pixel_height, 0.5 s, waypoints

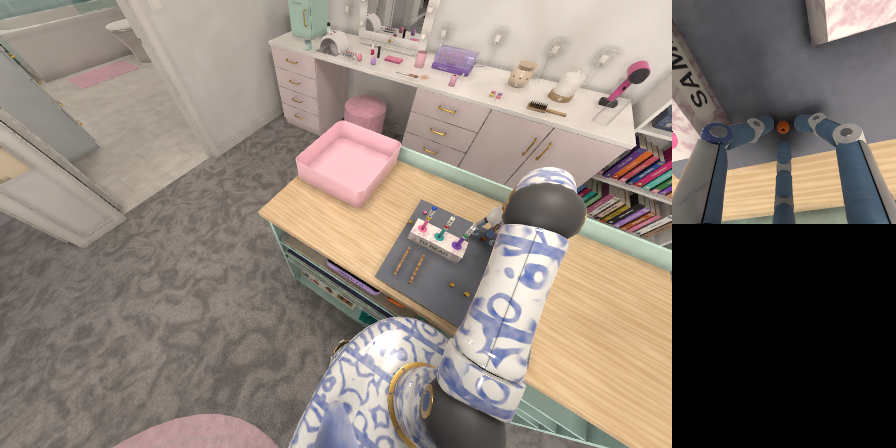R 529 684 407, 1 100 0, -18 0 98, 28, tips 0 -22 146, 19 11 146, -19 11 146. Base. Camera 716, 0 83 56, 100 0 0

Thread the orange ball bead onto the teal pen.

R483237027500499500492t500504500i496498500m504498500 B500500500
